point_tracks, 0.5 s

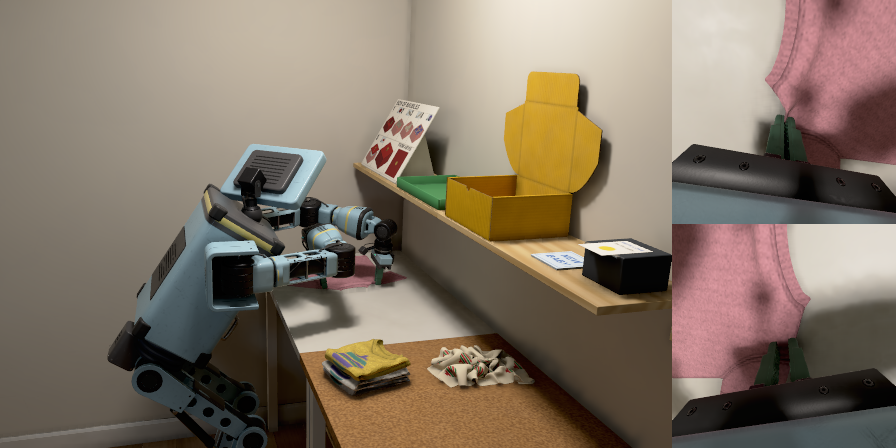R -45 221 2377, 16 87 46, 27 41 -87, 14. L 157 215 2424, -12 93 35, -23 -37 90, 3. Base. Camera 1636, 1 -97 -25
0: (317.1, 255.1, 2.322)
1: (321.5, 280.6, 2.392)
2: (323.8, 285.1, 2.362)
10: (381.3, 250.9, 2.382)
11: (375.9, 278.8, 2.434)
12: (377.6, 281.4, 2.414)
base: (0.000, 0.000, 0.000)

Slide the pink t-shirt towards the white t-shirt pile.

0: (318.5, 251.1, 2.318)
1: (321.6, 277.1, 2.391)
2: (325.3, 283.7, 2.339)
10: (381.3, 251.4, 2.383)
11: (376.0, 279.4, 2.433)
12: (377.5, 281.8, 2.415)
